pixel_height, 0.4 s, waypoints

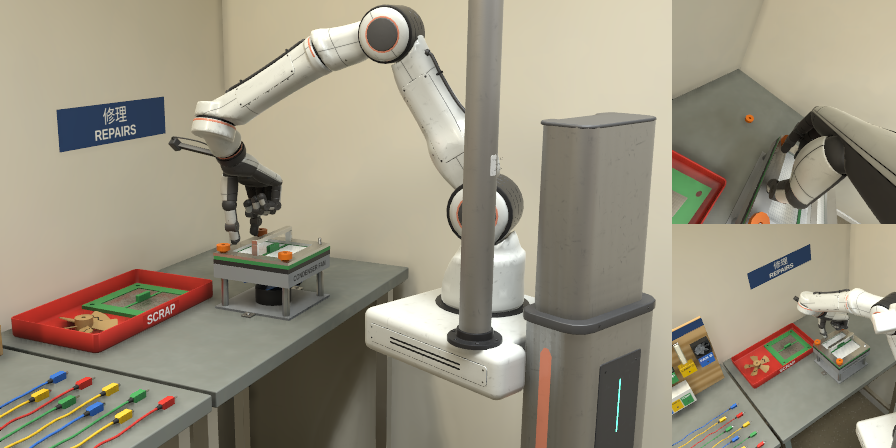R -202 454 1889, 0 100 1, 45 -1 89, 35, tips 21 26 177, 22 102 178, 9 62 105, -14 57 94, -31 55 85. Base. Camera 605, 0 23 97, 100 0 0

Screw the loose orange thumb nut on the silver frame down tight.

R245227151500500500502t500500500i499505500m500500500r500500499l500500500 B500500500
